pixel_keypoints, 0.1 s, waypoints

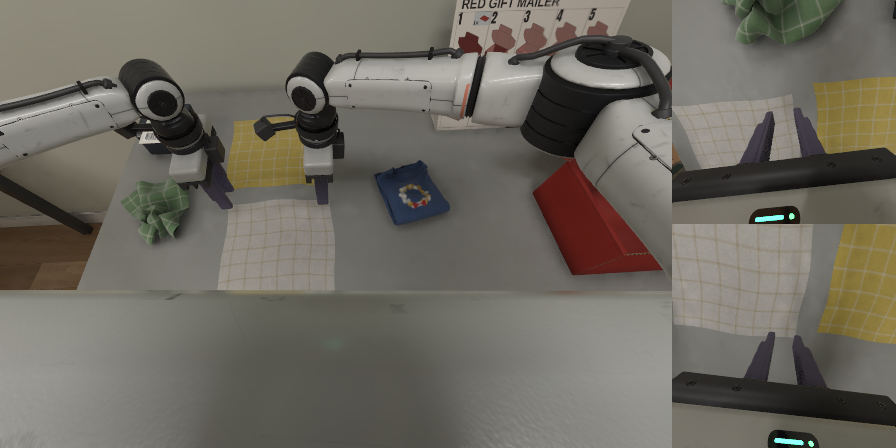R -30 -71 600, 1 47 88, -4 -88 47, 30. L -242 -62 594, 2 45 89, -12 -88 45, 33. Base. Head 0 62. Camera 566, 0 -47 -88

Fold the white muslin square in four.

R482399521485467517486439517 L366408518391446515390475517 B500500500 E496495
